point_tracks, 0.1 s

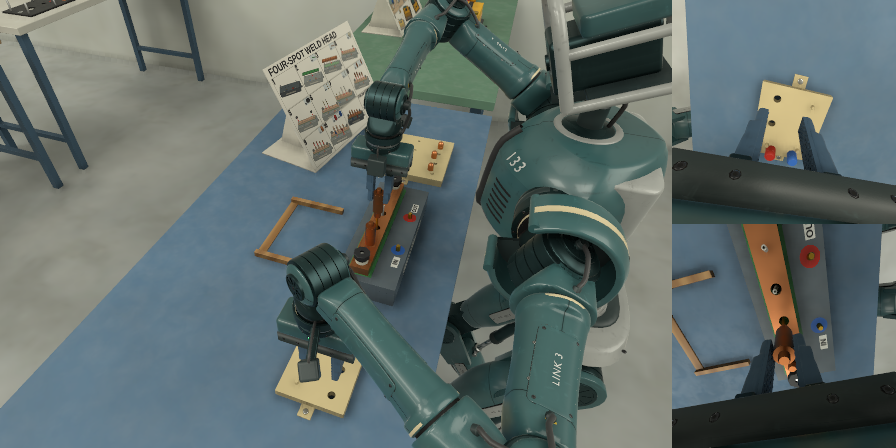R 88 -59 914, 1 74 67, 94 23 -26, 22. L -21 215 675, 0 74 67, -94 -23 26, 35. Base. Camera 736, -1 -74 -68
0: (381.8, 143.8, 0.833)
1: (368.3, 192.0, 0.920)
2: (387.9, 196.3, 0.909)
10: (319.0, 317.5, 0.595)
11: (304.4, 359.7, 0.682)
12: (338.4, 371.0, 0.668)
base: (0.000, 0.000, 0.000)

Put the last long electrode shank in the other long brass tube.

0: (380.9, 154.6, 0.850)
1: (372.8, 202.1, 0.933)
2: (382.0, 204.1, 0.928)
